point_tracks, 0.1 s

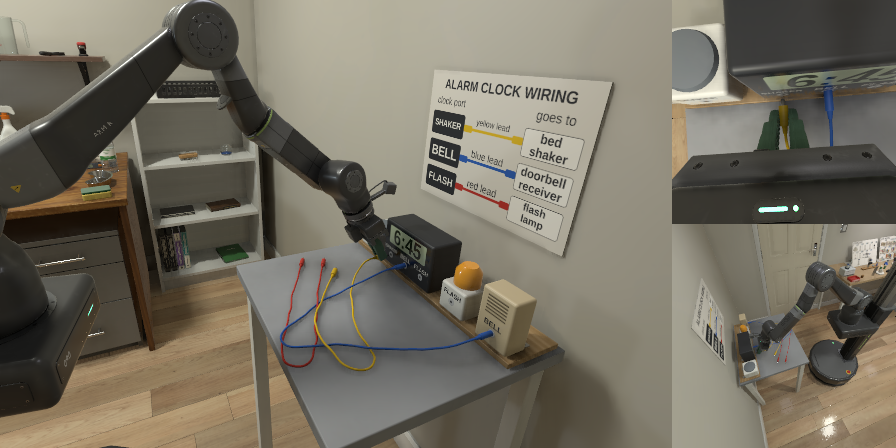R 105 70 942, 40 73 55, 44 37 -82, 11. Base. Camera 489, 2 -92 -40
0: (360.4, 214.9, 0.877)
1: (375.3, 249.3, 0.955)
2: (382.0, 254.8, 0.930)
base: (0.000, 0.000, 0.000)

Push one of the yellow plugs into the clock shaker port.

0: (363.1, 214.6, 0.879)
1: (378.9, 249.9, 0.953)
2: (383.3, 253.4, 0.936)
